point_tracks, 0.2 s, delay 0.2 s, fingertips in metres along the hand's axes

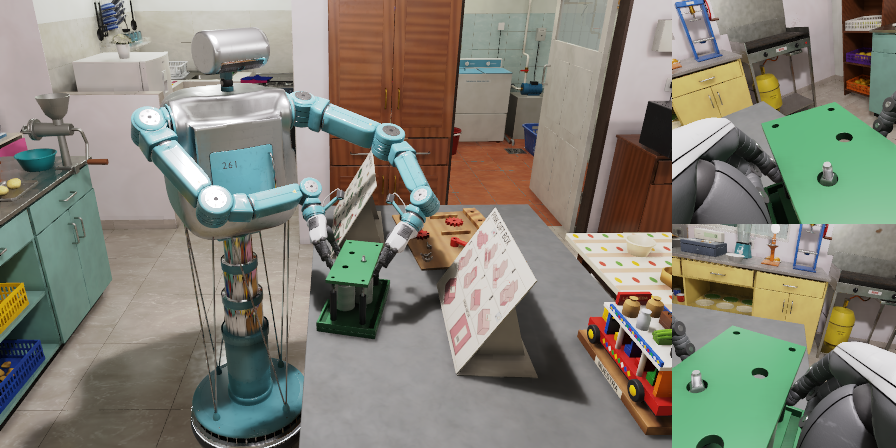R 1 102 1505, 50 85 17, -28 34 -90, 46, tips 11 5 124, 12 89 125, 6 44 73. L 114 112 1478, -51 76 40, 21 -35 91, 45, tips 11 -6 124, 12 -89 125, 6 -44 73. Base. Camera 854, -1 -91 -41
0: (313.6, 223.1, 1.485)
1: (338.5, 254.6, 1.535)
2: (332.1, 264.1, 1.475)
3 thumb: (0.011, 0.005, 0.124)
4 index: (0.012, 0.089, 0.125)
5 middle: (0.006, 0.044, 0.073)
10: (400.9, 231.1, 1.430)
11: (378.0, 258.8, 1.508)
12: (374.7, 268.7, 1.449)
13 thumb: (0.011, -0.006, 0.124)
14 index: (0.012, -0.089, 0.125)
15 middle: (0.006, -0.044, 0.073)
base: (0.000, 0.000, 0.000)

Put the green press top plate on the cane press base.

0: (314.5, 222.6, 1.484)
1: (339.5, 253.8, 1.535)
2: (333.2, 263.6, 1.474)
3 thumb: (0.015, 0.004, 0.125)
4 index: (0.015, 0.090, 0.125)
5 middle: (0.006, 0.044, 0.072)
10: (399.2, 231.7, 1.432)
11: (375.9, 258.8, 1.511)
12: (372.3, 268.9, 1.450)
13 thumb: (0.015, -0.005, 0.124)
14 index: (0.015, -0.089, 0.125)
15 middle: (0.006, -0.044, 0.072)
